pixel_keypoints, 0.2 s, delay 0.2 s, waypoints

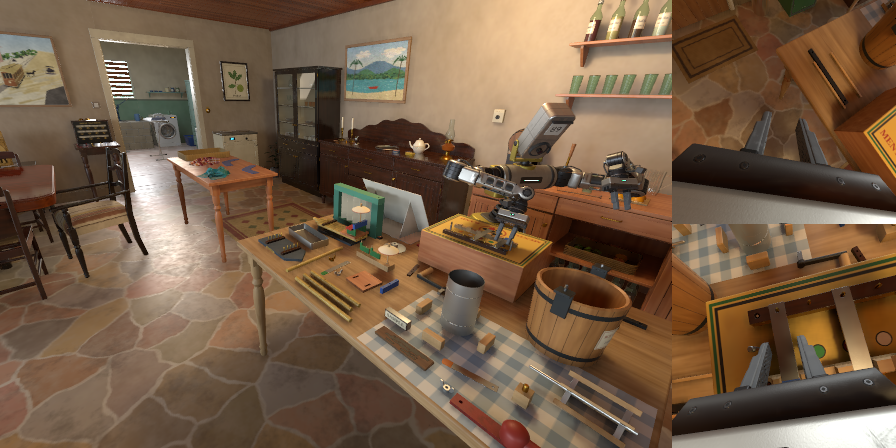R 687 65 1274, -43 90 0, -66 -31 69, 37. L 1197 -72 1294, -5 98 -18, -100 -4 5, 35. Base. Camera 729, 2 -92 -39

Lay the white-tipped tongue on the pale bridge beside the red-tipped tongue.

R681470484678514482662508479 L780432500776473500789473500 B500500500
